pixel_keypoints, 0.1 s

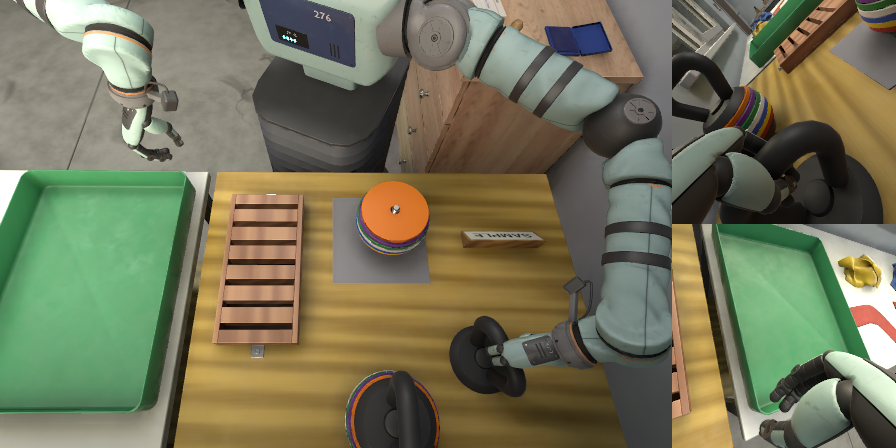R -295 -137 644, 33 19 92, -79 59 16, 17, tips 13 24 104, 20 54 105, 5 54 105. L 281 222 614, -1 42 91, 96 -24 12, 0, tips 14 -44 100, 20 -48 104, 4 -34 100. Base. Camera 715, 2 -42 -91

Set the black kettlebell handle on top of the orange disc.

R275338500342377501329393499t500500500i500500500m500500500 L700678483668688486658693486t505476482i497517492m499508495 B500500500
